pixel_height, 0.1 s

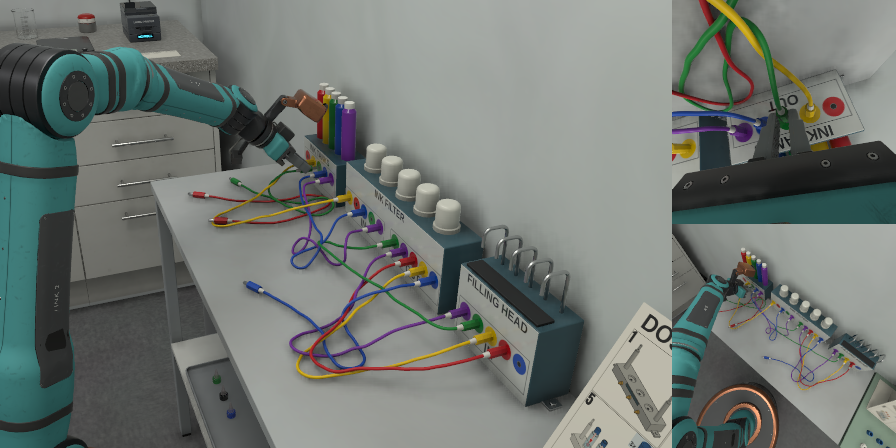R -64 638 1507, 65 69 33, -38 -8 92, 13. Camera 710, 1 46 89, 100 -2 0

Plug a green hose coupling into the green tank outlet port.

R307164072503500502487
